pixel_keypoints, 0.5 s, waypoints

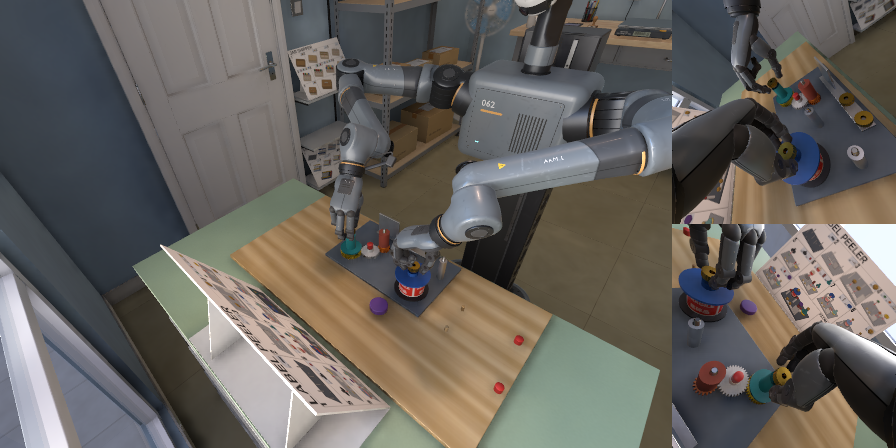R 39 12 855, 6 76 65, -38 62 -69, 31, tips 17 23 124, 26 71 125, 6 71 124, -13 41 63. L 174 90 741, 7 78 63, 80 33 -50, 23, tips 17 -27 124, 25 -67 125, 6 -66 125, -13 -40 67. Base. Camera 662, -6 -77 -64

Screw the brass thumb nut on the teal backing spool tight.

R512447502507496504519515496t501500500i500499500m500501500r500499503 L581496500582561509572556493t503474491i499514495m500512495r500500497 B500500500
